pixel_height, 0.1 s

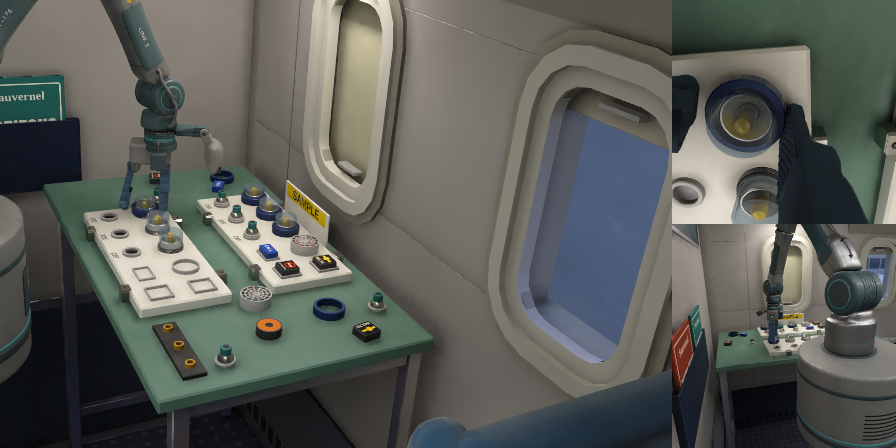R -311 715 1597, 0 100 0, 99 0 13, 63. Base. Camera 755, 4 41 91, 100 -9 0

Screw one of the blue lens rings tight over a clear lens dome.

R159204039500463500500 B500500500
